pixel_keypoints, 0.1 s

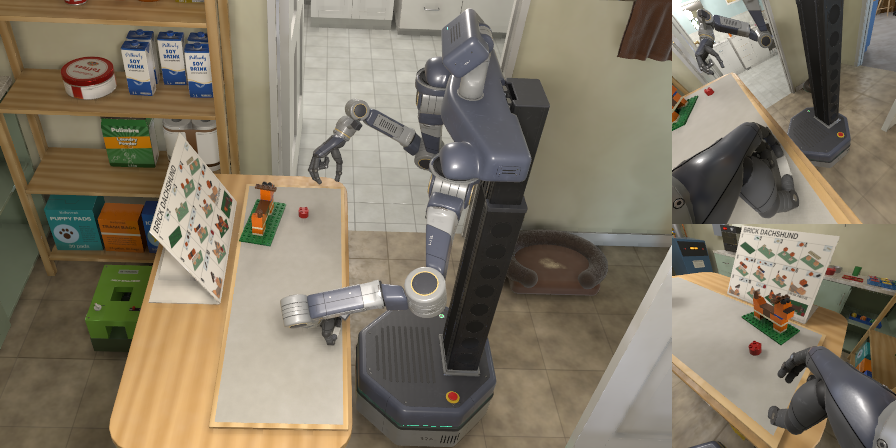R -26 -144 2131, 7 97 24, -98 12 -18, 42, tips 15 18 124, 24 75 125, 6 75 125, -10 40 66, -22 39 59. L 2 284 1744, 26 76 60, -24 65 -72, 16, tips 17 -25 107, 17 -67 108, 6 -44 71, -10 -40 62, -21 -39 57. Base. Camera 2253, 4 -74 -67

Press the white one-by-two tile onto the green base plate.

R488375500499429500482433500t500500500i500500500m500500500r500500500l500500500 L488614500499666503500657497t500497499i500504499m500500498r500500498l501499498 B500500500
